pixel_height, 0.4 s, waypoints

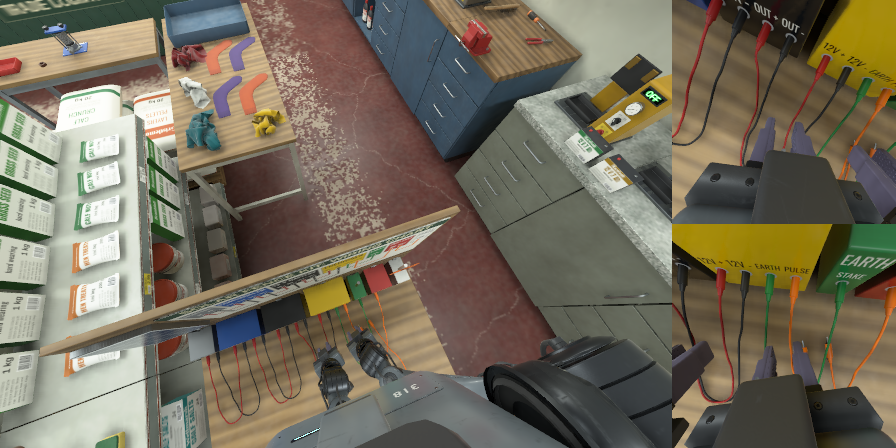R 72 975 -80, -21 93 29, 80 -1 60, 26. L -43 974 -137, -20 93 30, 82 -1 57, 26. Base. Camera 1061, 0 93 36, 100 0 0

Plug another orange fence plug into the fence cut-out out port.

R353332086500500500500 L324349086500500500500 B500390500
